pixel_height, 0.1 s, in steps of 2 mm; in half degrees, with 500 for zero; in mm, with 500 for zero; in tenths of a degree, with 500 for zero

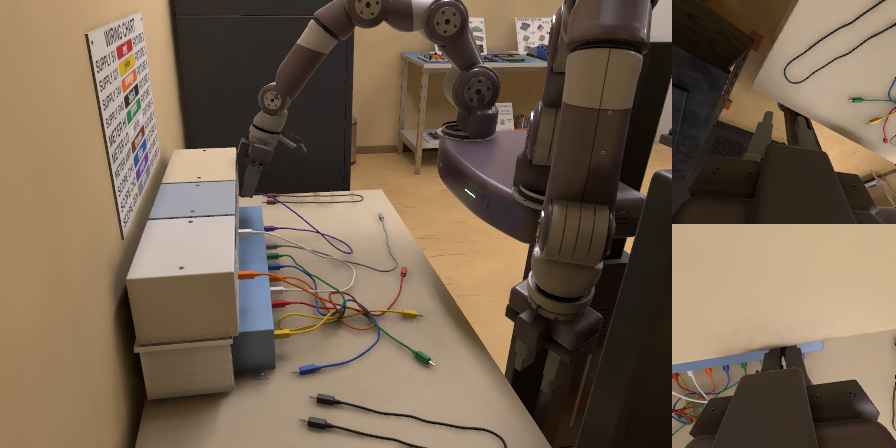R -200 459 1153, -32 95 -6, -16 1 99, 11. L 267 458 539, 7 98 19, -55 -12 82, 32. Base. Camera 1415, 1 43 90, 100 -1 0

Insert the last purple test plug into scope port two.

R242189478500500502489 L537368478 B500500500
